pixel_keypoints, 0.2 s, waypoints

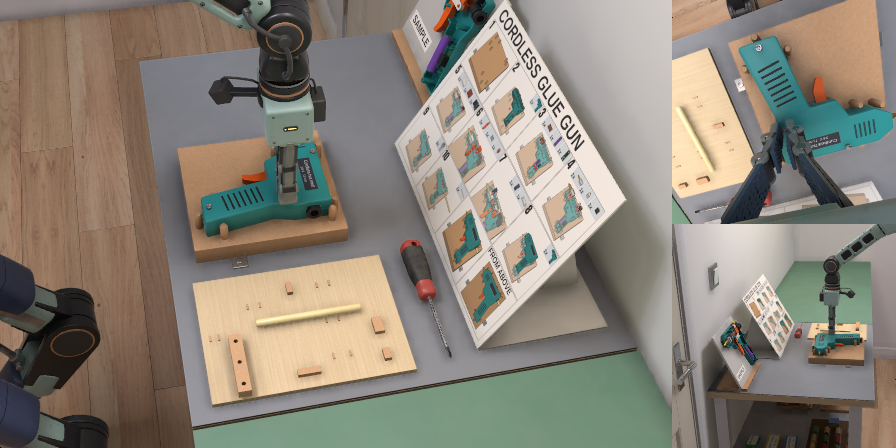R -69 -51 1374, -2 68 74, -18 -73 66, 7. Base. Camera 1880, 3 -68 -73

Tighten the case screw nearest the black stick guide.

R450349500448452501454437498 B500500500
